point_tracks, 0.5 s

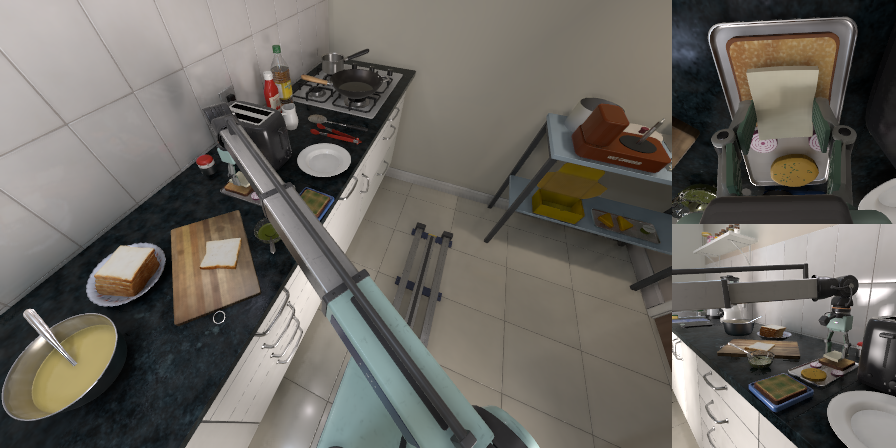R -346 -174 928, 0 62 78, 38 -73 58, 53. Base. Camera 669, 0 -62 -78
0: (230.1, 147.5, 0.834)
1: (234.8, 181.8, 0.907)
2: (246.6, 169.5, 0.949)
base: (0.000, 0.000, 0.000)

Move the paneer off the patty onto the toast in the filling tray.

0: (231.9, 152.0, 0.848)
1: (236.4, 185.3, 0.921)
2: (247.8, 173.2, 0.963)
